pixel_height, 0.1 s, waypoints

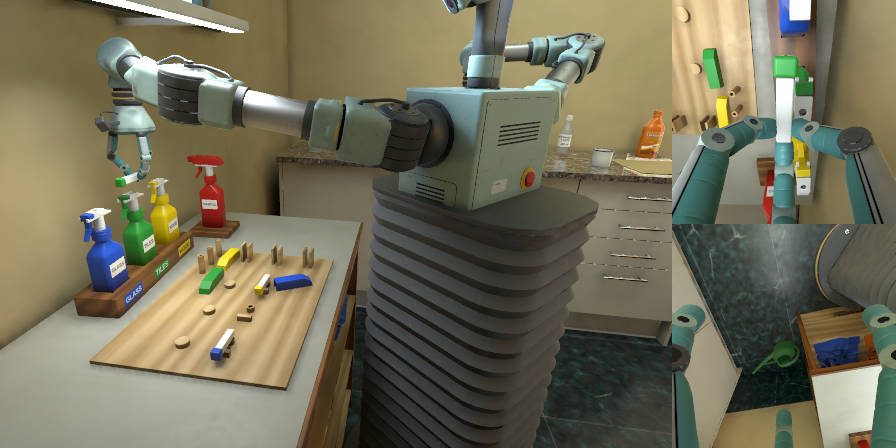R 418 182 1283, 0 100 0, -78 0 -62, 142, tips 0 -82 147, 71 41 147, -71 41 147. L -452 227 888, 0 100 -5, -93 -2 -36, 10, tips 0 14 146, 12 -7 146, -9 -5 145. Base. Camera 494, 1 36 93, 100 -2 0

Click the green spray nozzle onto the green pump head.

R464134312 L137172266500500500490t500486493i484513489m515509490 B500500500
